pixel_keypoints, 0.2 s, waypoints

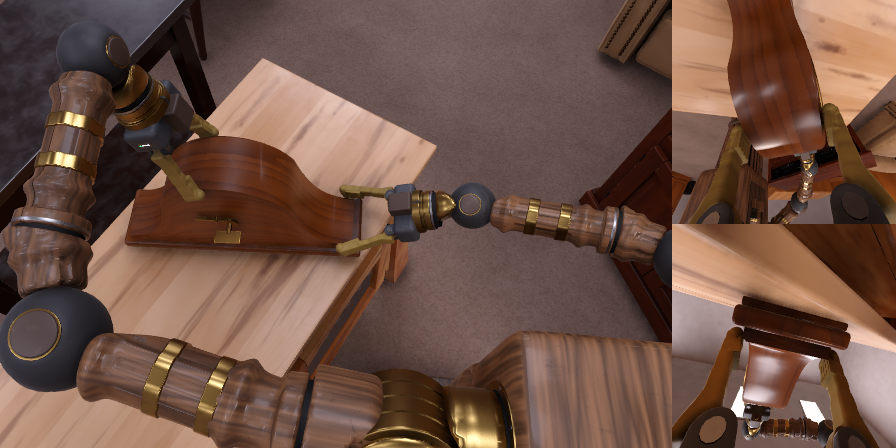R 18 -8 889, -93 10 35, -6 91 -41, 94. L -194 -89 741, 32 44 84, 9 -90 44, 89. Camera 1648, -2 -43 -90

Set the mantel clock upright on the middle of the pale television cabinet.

R579480488510451487507534490 L303327487365361487351451494
